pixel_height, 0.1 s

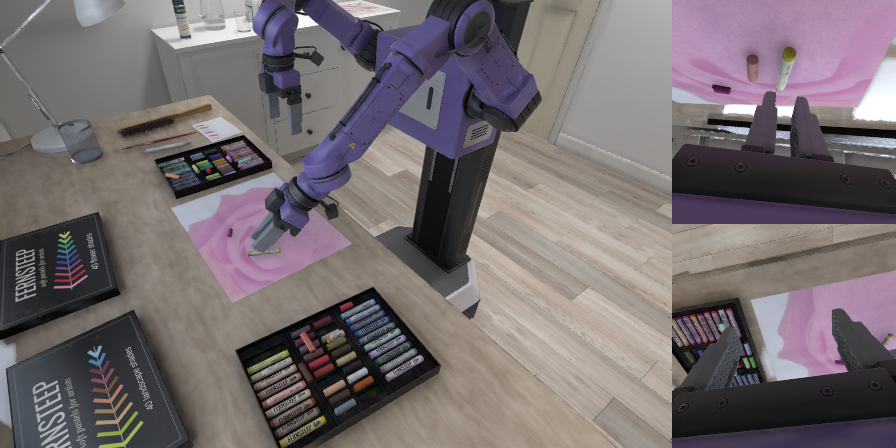R -122 406 874, 0 100 0, 57 0 -82, 94. L -153 538 598, -66 74 -13, 19 0 -98, 19. Camera 581, 0 64 77, 100 0 0

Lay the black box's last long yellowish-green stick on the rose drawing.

R283120175 L260246066503494501490
